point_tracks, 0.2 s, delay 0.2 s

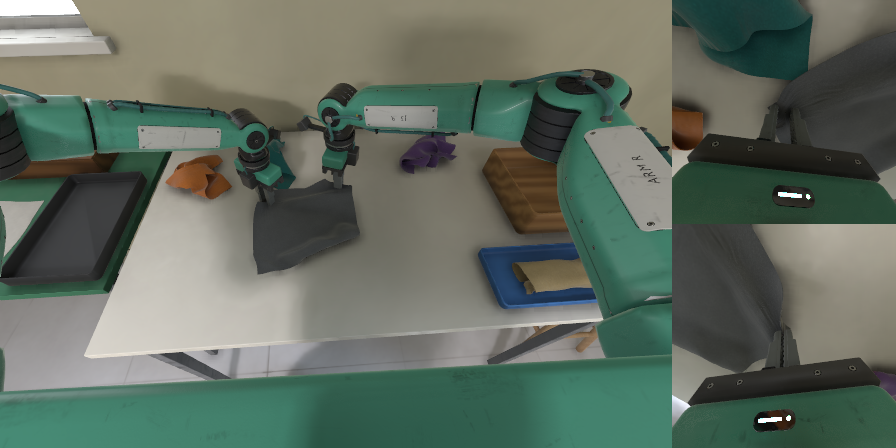R 7 -109 728, 0 60 80, 30 -76 58, 2. L -186 -70 751, 0 60 80, 83 45 -33, 18. Head -3 53. Camera 572, 0 -60 -80
0: (338.1, 142.8, 0.633)
1: (336.3, 184.1, 0.722)
2: (338.8, 178.3, 0.735)
10: (255.5, 162.5, 0.654)
11: (271.1, 200.0, 0.744)
12: (260.4, 194.0, 0.757)
head: (-0.050, 0.923)

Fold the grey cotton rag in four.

0: (338.2, 142.7, 0.633)
1: (336.4, 184.2, 0.722)
2: (339.0, 178.1, 0.736)
10: (255.4, 164.4, 0.658)
11: (270.1, 201.1, 0.749)
12: (261.1, 196.0, 0.759)
